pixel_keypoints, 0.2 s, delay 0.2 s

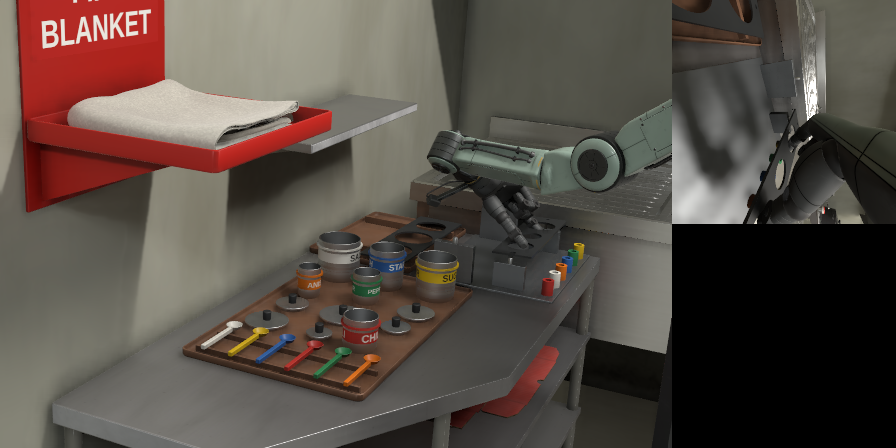R 403 19 2121, 60 79 -8, 44 -25 87, 67, tips 20 -2 149, 20 114 151, 8 54 76, -14 52 67. Base. Camera 716, 5 -95 -30

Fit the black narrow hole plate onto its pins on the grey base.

R656450501685525505695511498t501520501i501481501m500500500r500500500 B500500500
